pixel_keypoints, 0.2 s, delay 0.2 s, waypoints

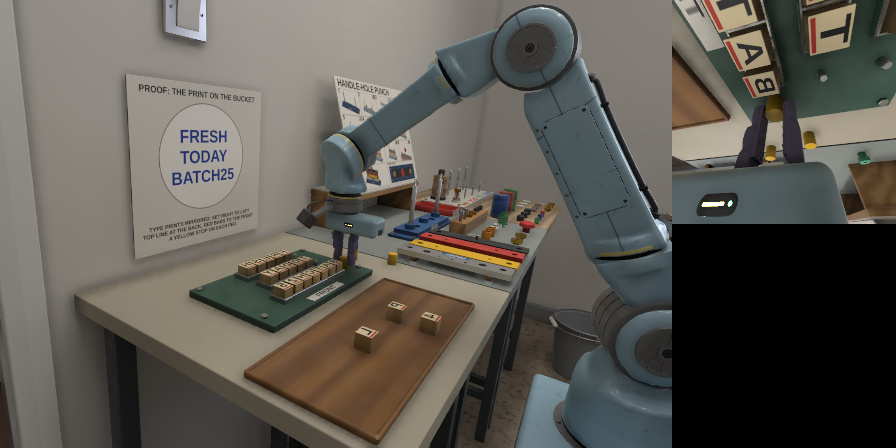R 9 60 782, -7 96 26, -84 -20 51, 18. Camera 291, 8 -96 -25

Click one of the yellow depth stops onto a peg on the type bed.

R508452499515548495492539503
